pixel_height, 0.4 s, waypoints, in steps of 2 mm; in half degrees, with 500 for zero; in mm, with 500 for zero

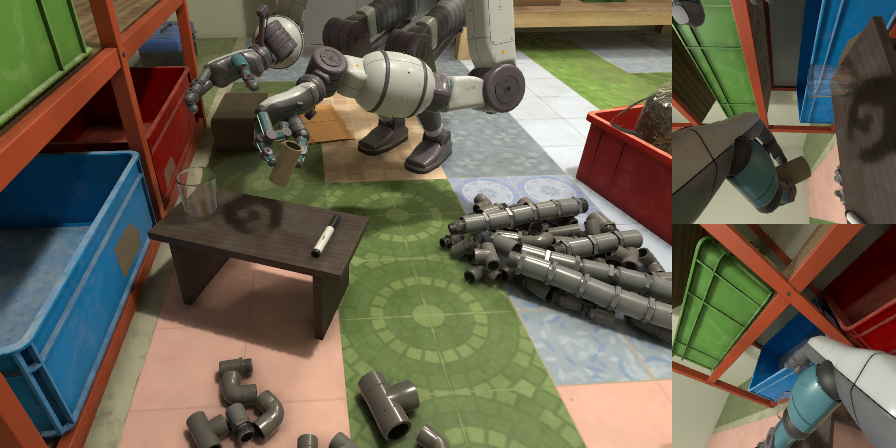R -250 371 1024, 9 19 -98, -97 22 -4, 119, tips 21 -14 152, 30 130 154, 6 130 155. L -101 430 831, 16 50 -85, 90 28 34, 17, tips 22 -32 152, 23 -82 155, 9 -56 78. Camera 783, 0 58 82, 100 0 0

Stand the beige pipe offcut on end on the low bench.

R221092206 L279174145510497459484t504474492i504526492m500500500
